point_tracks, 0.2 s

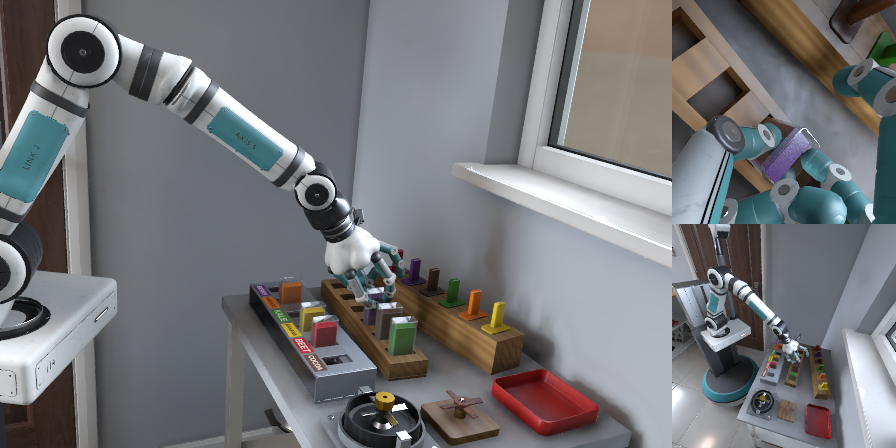R 74 132 1179, 44 78 44, 34 31 -89, 25, tips 0 -17 147, 63 -21 147, 13 18 148, -13 18 148, 20 7 93. Base. Camera 559, 8 -95 -30
0: (347.0, 244.6, 1.126)
1: (370.1, 288.8, 1.199)
2: (379.5, 298.7, 1.159)
3: (0.000, -0.017, 0.147)
4: (0.063, -0.021, 0.147)
5: (0.013, 0.018, 0.148)
6: (-0.013, 0.018, 0.148)
7: (0.020, 0.007, 0.093)
base: (0.000, 0.000, 0.000)

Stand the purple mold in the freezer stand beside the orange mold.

0: (348.4, 228.1, 1.118)
1: (373.2, 275.2, 1.184)
2: (379.6, 281.5, 1.157)
3: (0.000, -0.006, 0.141)
5: (0.009, 0.010, 0.144)
6: (-0.009, 0.010, 0.144)
7: (0.020, 0.006, 0.094)
